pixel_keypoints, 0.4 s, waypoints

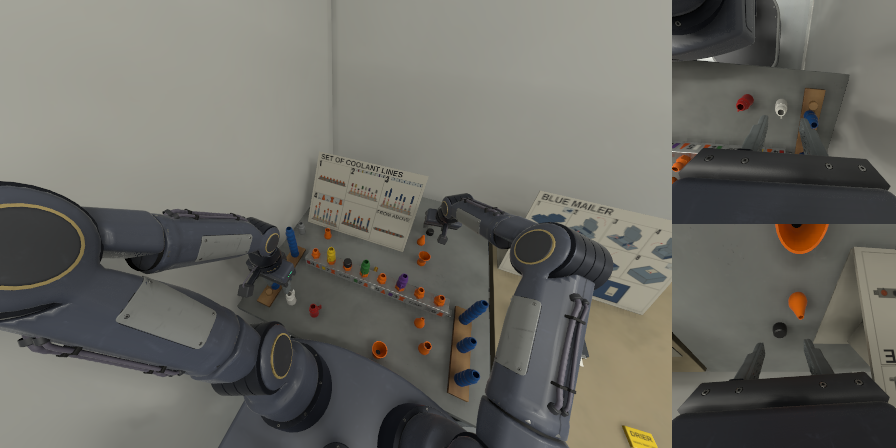R 378 9 862, 11 27 96, -97 -19 17, 56. L -162 173 633, 0 66 75, -91 -30 27, 45. Base. Camera 742, 0 -66 -75

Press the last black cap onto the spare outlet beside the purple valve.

R607488565605500563586497557 L433556500 B500500500
